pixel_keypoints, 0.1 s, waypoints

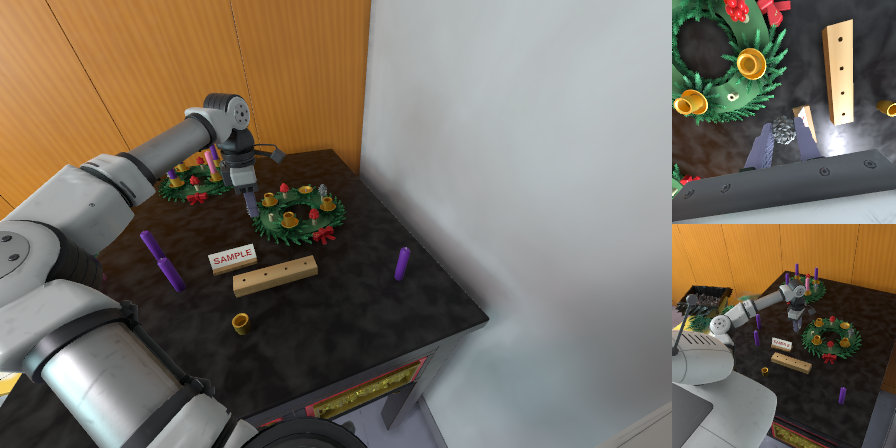R -211 -41 586, 0 79 61, 35 57 -74, 29. Base. Head -18 38. Camera 470, 0 -79 -62

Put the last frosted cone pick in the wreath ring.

R420397655428450630430461647 B500500500 E503499
